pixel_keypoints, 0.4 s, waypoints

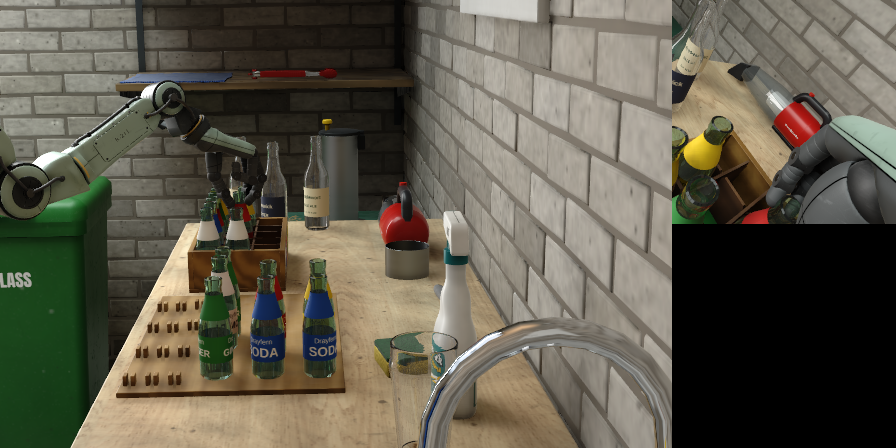R -200 -54 2146, 14 95 27, 89 -24 39, 16, tips 19 37 148, 31 71 150, 7 73 149, -14 52 68. Base. Camera 1466, -1 -98 -22

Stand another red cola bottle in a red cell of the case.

R391383501397469502406465500t501519494i498491497m500491496r500500500 B500500500
